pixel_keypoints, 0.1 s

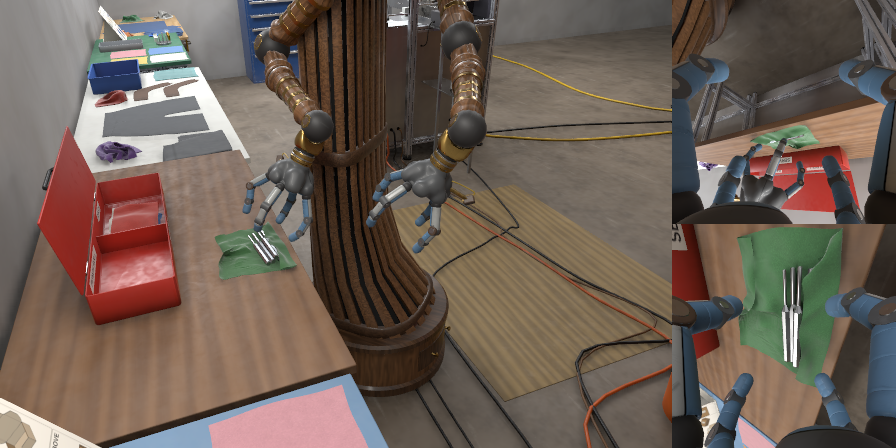R -176 -6 1334, -46 86 25, 85 50 -16, 126, tips 0 -73 179, 73 0 179, 0 73 179, -73 0 179. L 153 -8 1238, -48 71 52, 48 71 -52, 160, tips 0 89 179, 90 0 179, 0 -90 179, -90 0 179. Base. Camera 1599, -3 -86 -51

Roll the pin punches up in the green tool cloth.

R454438502412475502460518501t500498500i502500500m500502500r498500500 L587440500579531502542458498t500500500i501500499m500500500r500500499 B500500500
